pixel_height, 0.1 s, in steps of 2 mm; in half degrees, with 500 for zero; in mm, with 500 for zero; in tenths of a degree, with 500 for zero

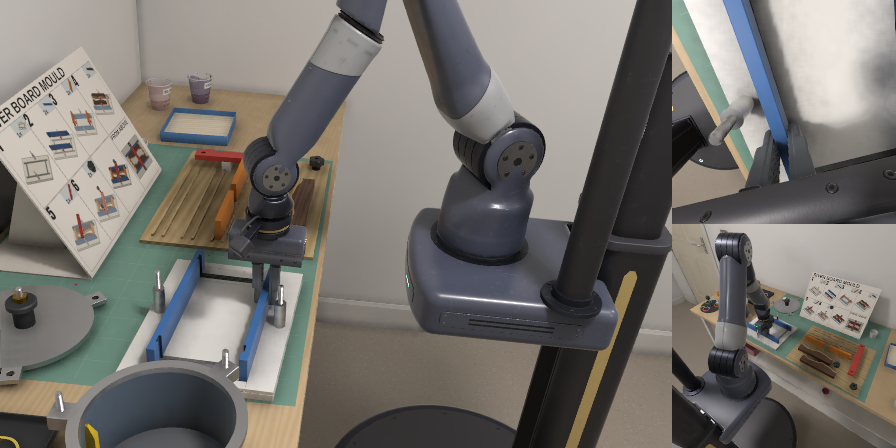R -61 656 893, -1 100 0, -100 -1 10, 11. Base. Camera 1501, 4 50 86, 100 -8 0

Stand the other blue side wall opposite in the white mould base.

R264294422500500500514 B500500500
